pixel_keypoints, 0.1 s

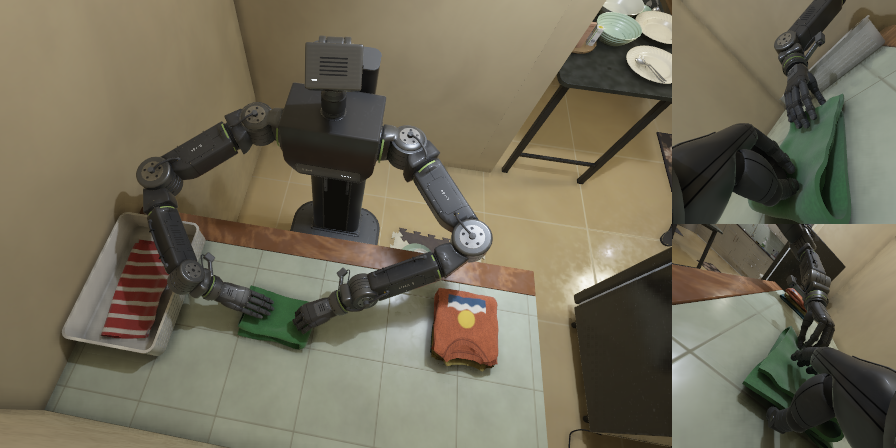R -245 219 1044, 17 49 85, 96 11 -26, 72, tips 13 25 104, 20 107 94, 3 112 99, -13 109 94, -28 97 79. L -93 261 1014, -43 54 72, 84 -5 55, 6, tips 13 -30 105, 18 -48 106, 3 -49 105, -10 -49 102, -24 -51 92. Base. Camera 1909, 2 -46 -89

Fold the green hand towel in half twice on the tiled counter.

R397590493399609494430618492t500499500i500500500m500499500r500500500l500500500 L483615502471638504460642499t499506501i500500500m500500501l500500500 B500500500
